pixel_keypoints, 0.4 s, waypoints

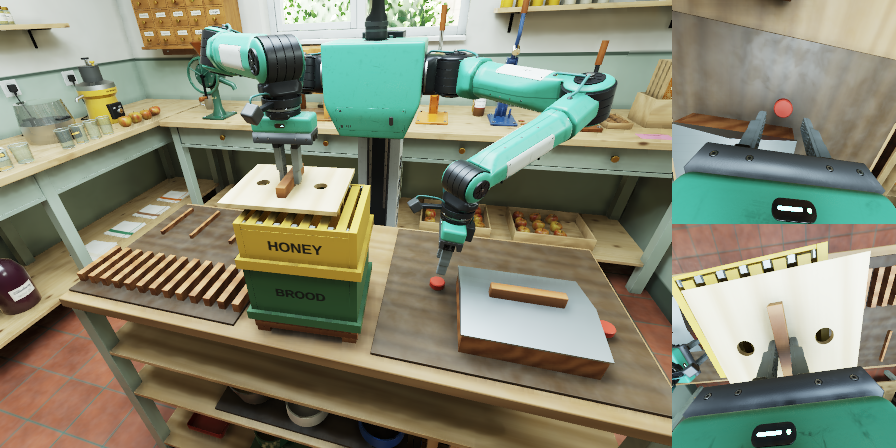R -89 -93 658, 4 85 53, -98 -8 20, 17. L 249 88 786, -6 83 55, 27 -52 81, 52. Camera 587, -4 -85 -52

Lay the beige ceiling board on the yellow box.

R463339459474436464464435459 L617490500
